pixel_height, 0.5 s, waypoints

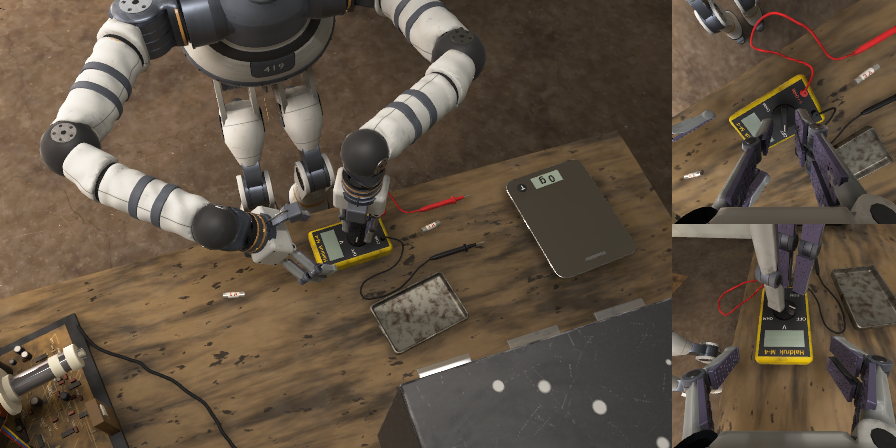R -26 1030 478, 63 74 22, 33 0 -94, 106. L 51 1006 504, 0 100 0, 98 0 -19, 28. Camera 1085, 1 89 45, 100 -1 0

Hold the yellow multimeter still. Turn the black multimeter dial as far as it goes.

R320247028500501500500 L356230054500500500500
